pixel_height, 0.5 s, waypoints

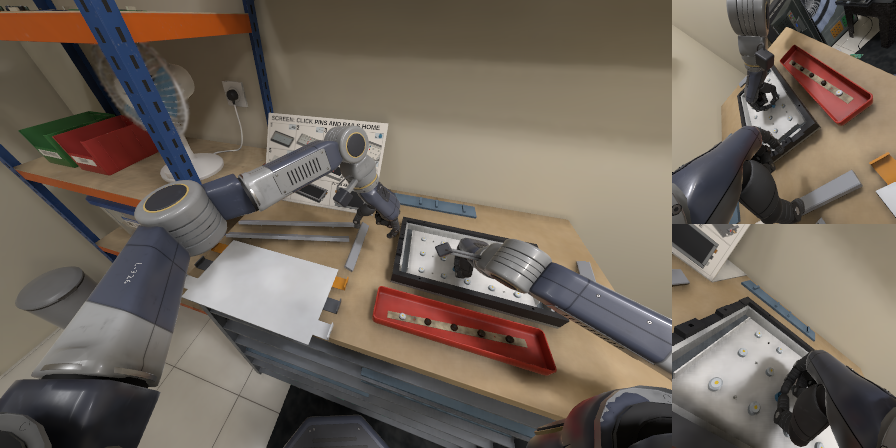R 320 491 357, 2 99 11, 32 -11 94, 0, tips 17 37 107, 19 53 108, 7 43 74, -10 40 66, -21 39 59. L 97 403 413, -12 98 18, -95 -17 26, 47, tips 15 -4 123, 15 -89 124, 6 -44 74, -10 -40 66, -21 -39 59. Base. Camera 514, 0 68 73, 100 0 0

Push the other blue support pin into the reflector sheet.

R456267022t502513492i503488492m500500495r500500495l501501496 L373229111500500500501t500499500i500500500m500500500r500500500l500500500 B500500500
